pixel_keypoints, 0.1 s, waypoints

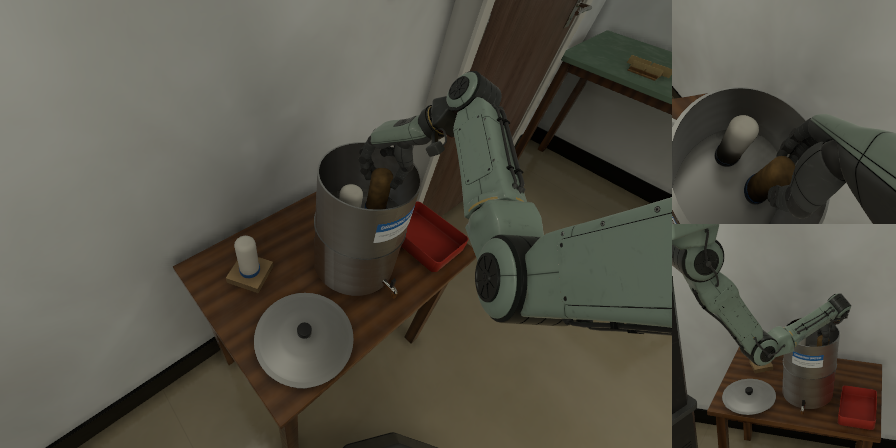R 107 -108 810, -7 67 74, -82 -46 33, 40, tips 19 27 148, 30 86 150, 8 86 149, -13 52 67. Base. Camera 1434, 7 -66 -74

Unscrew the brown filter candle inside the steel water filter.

R555360500555432505536422494t501538487i498481495m499483494r500500500 B500500499
